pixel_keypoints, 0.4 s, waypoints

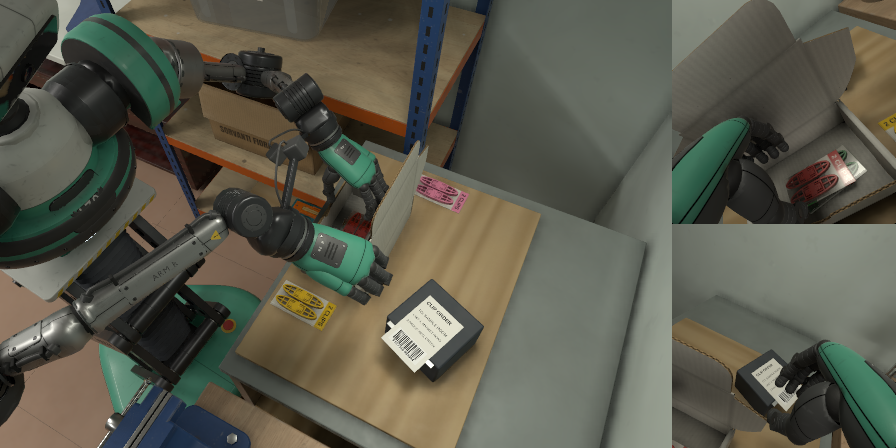R 36 59 746, 23 28 93, 90 29 -31, 26, tips 15 27 124, 21 67 126, 4 68 125, -12 68 122, -28 70 109. L 26 -35 936, 0 59 81, -89 -37 27, 61, tips 15 -8 124, 21 -85 126, 4 -85 125, -13 -85 122, -28 -87 109. Base. Camera 888, -3 -55 -83

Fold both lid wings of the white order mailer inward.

R504533505503548507534568508t500500500i500500499m500500500l500500500 L514402499496459499532481500t500500500i500500500m500500500r500501500l500500500 B500500500
